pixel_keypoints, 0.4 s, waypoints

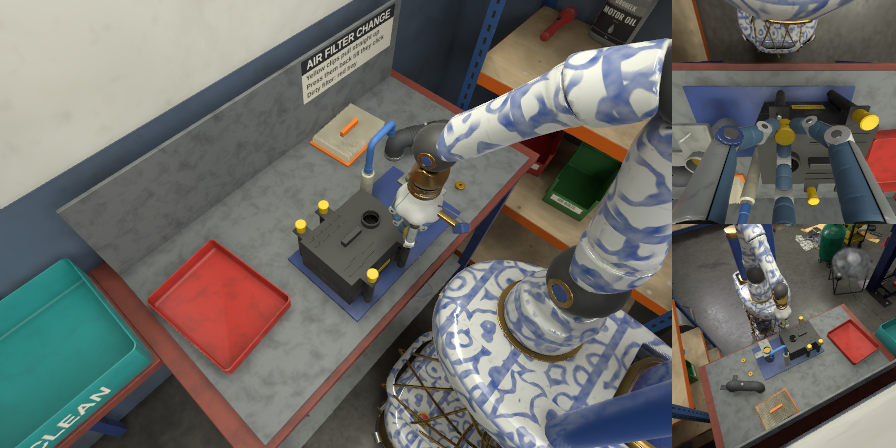R 151 17 852, -2 54 84, -96 23 -17, 14, tips 0 -14 147, 13 8 146, -13 7 147. Base. Camera 1725, 1 -53 -85

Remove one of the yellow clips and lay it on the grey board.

R532528409531573419522577422t500514493i483490490m518489489 B500500500
